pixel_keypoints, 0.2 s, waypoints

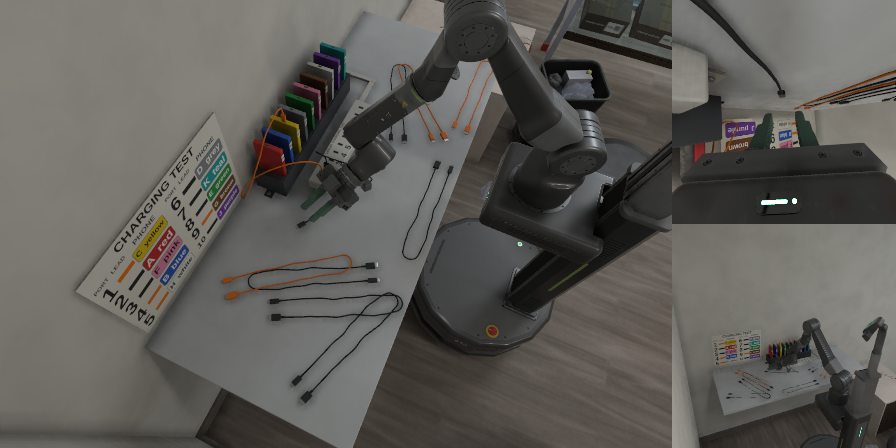R -66 -31 1074, -74 63 24, 52 76 -39, 32. Base. Camera 991, 0 -46 -89

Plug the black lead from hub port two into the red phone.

R506439506468475504475493508 B500500500
